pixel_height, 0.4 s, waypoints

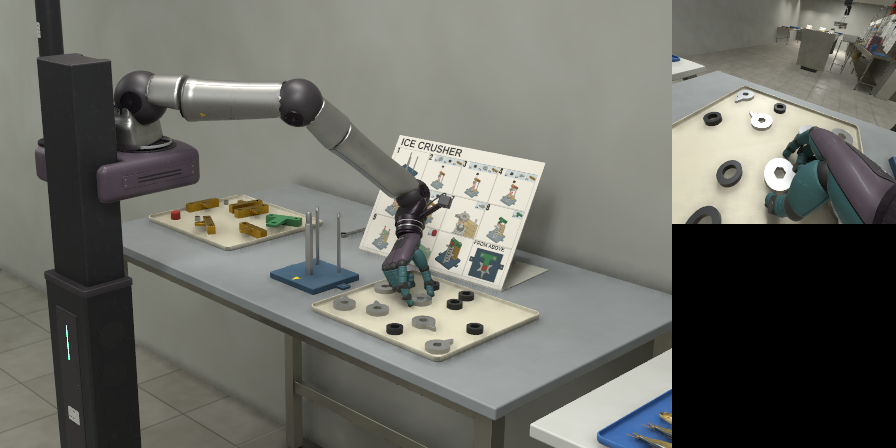R 177 794 2035, 35 89 -30, -65 0 -76, 37, tips 16 11 124, 15 83 126, 7 43 75, -10 40 66, -21 39 59. Base. Camera 813, 0 30 95, 100 0 0

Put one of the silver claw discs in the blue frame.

R418296016500500500476t499512499i500486499m500500498r500500498l500500499 B500500500
